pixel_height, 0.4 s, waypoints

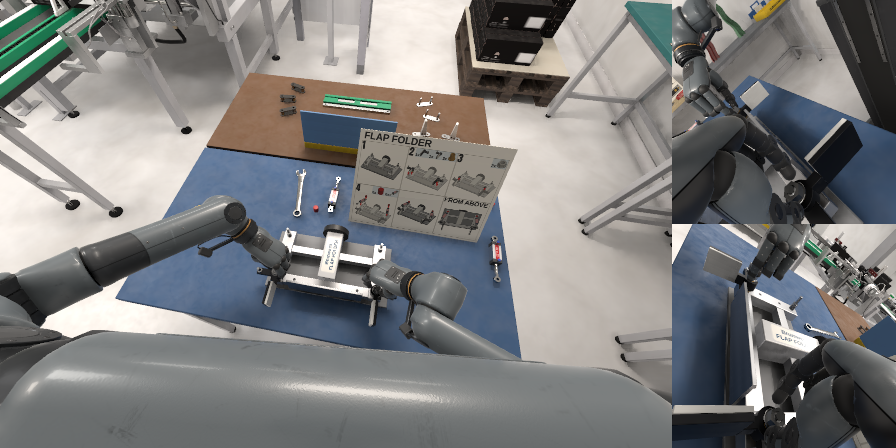R 107 691 206, -3 100 5, -72 -6 69, 11, tips 16 27 123, 25 65 125, 6 44 75, -13 41 66. L -164 691 257, 4 100 -2, -90 5 44, 11, tips 16 -28 123, 25 -65 125, 6 -44 75, -13 -40 66. Base. Head 4 60. Camera 778, 0 87 50, 100 0 0

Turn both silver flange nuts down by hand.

R376286087499421499499t500500500i500500500m500500500r500500500 L273268085501424500499t498499500i500501500m500500500r500500500 B500500500 E503499
